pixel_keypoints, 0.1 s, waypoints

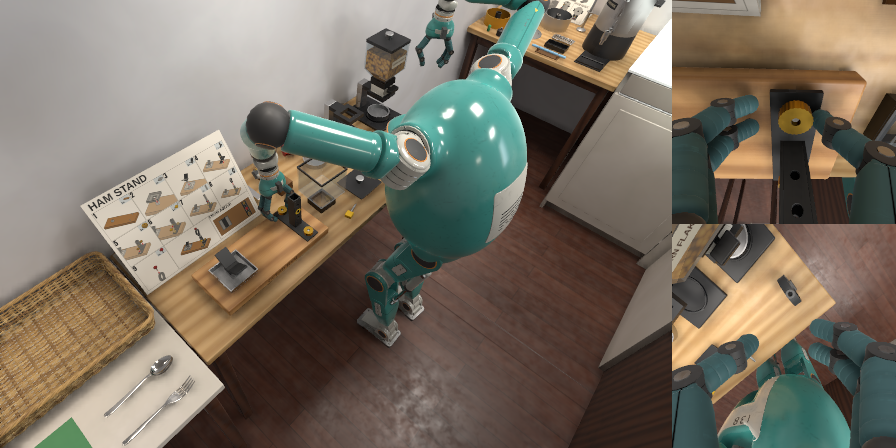R 323 -549 1389, -6 61 79, 99 -6 12, 44, tips 0 -31 145, 12 30 147, -12 30 147. L -178 -42 1298, 10 70 71, 69 -56 46, 45, tips 0 33 146, 12 -30 147, -12 -30 147. Base. Camera 1059, 4 -62 -79

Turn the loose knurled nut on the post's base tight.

R603204500586257500602257499t500499500i500500500m500500500 L435437496451473497435489497t500499500i500500500m500500500 B500500500
